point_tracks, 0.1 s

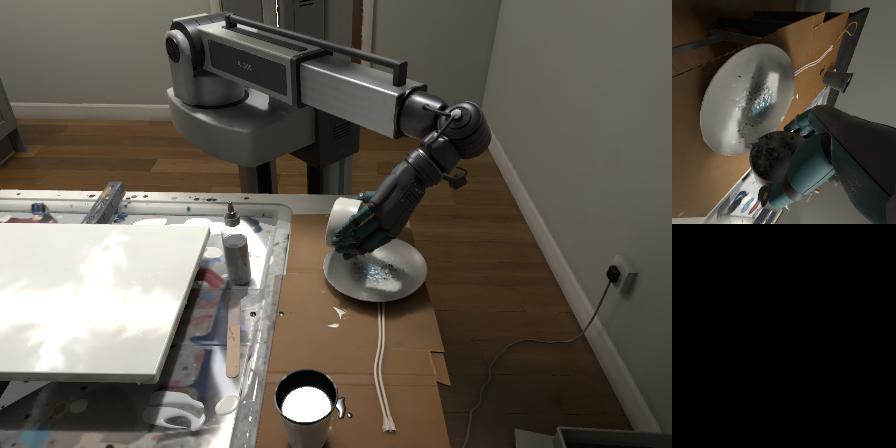R 26 3 820, -79 22 58, -17 82 -55, 83, tips 15 -1 123, 21 99 120, 4 96 123, -12 94 120, -28 94 102. Camera 556, 1 -82 -58
0: (415.6, 207.3, 0.751)
1: (355.8, 199.9, 0.849)
2: (345.8, 251.8, 0.792)
3: (0.015, -0.001, 0.123)
4: (0.021, 0.099, 0.120)
5: (0.004, 0.096, 0.123)
6: (-0.012, 0.094, 0.120)
7: (-0.028, 0.094, 0.102)

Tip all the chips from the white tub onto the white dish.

0: (430.0, 204.8, 0.758)
1: (367.9, 200.9, 0.851)
2: (360.5, 245.0, 0.802)
3: (0.015, 0.009, 0.123)
4: (0.021, 0.097, 0.121)
5: (0.005, 0.088, 0.123)
7: (-0.028, 0.094, 0.103)
